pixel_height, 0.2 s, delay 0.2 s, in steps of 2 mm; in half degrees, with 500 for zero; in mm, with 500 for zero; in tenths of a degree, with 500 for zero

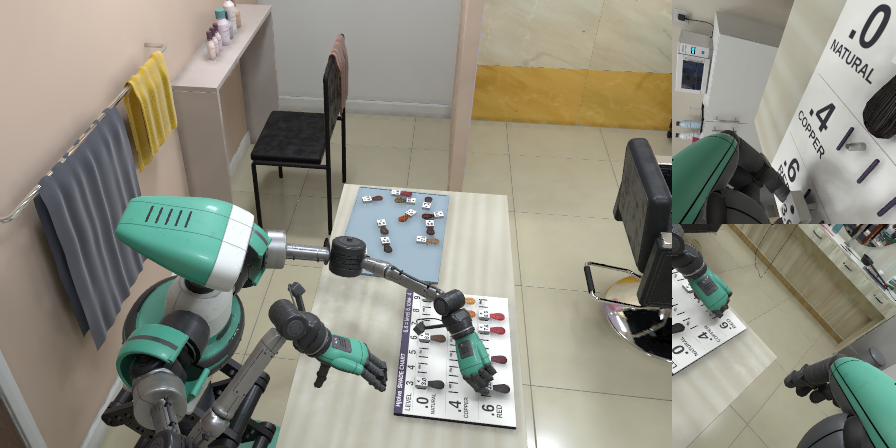R 5 1020 837, 1 100 1, 99 -1 10, 96, tips 15 -12 123, 21 106 124, 4 106 125, -13 107 122, -28 104 102. L 340 1312 1056, 57 82 -7, 12 0 99, 11, tips 15 -28 124, 15 -64 125, 7 -45 63, -10 -43 56, -22 -42 51. Base. Camera 2191, -1 61 79, 100 2 0

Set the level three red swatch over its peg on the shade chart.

R348378586t500500500 L483387433500500500489t500487496i502513496m500500500r500501500l500500500 B500500500
